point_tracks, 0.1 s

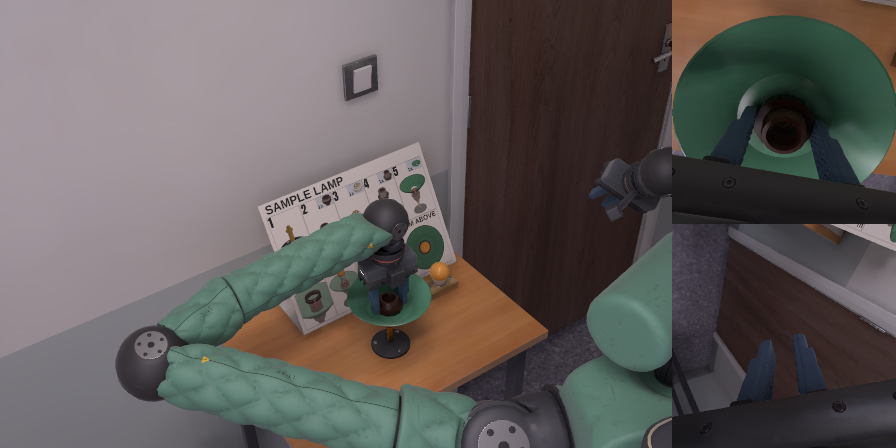R 530 -54 1535, -21 17 96, -84 -54 -8, 20. L 109 160 1575, 7 79 60, 89 -32 31, 54. Camera 1220, -7 -79 -61
0: (635.9, 182.6, 1.420)
1: (608.9, 201.4, 1.537)
2: (592.7, 190.4, 1.534)
10: (386.1, 256.4, 1.503)
11: (403.6, 295.1, 1.587)
12: (372.2, 307.8, 1.563)

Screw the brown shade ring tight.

0: (635.7, 182.5, 1.420)
1: (608.8, 201.3, 1.537)
2: (592.6, 190.4, 1.534)
10: (385.3, 256.2, 1.503)
11: (403.2, 300.4, 1.574)
12: (371.9, 301.4, 1.578)
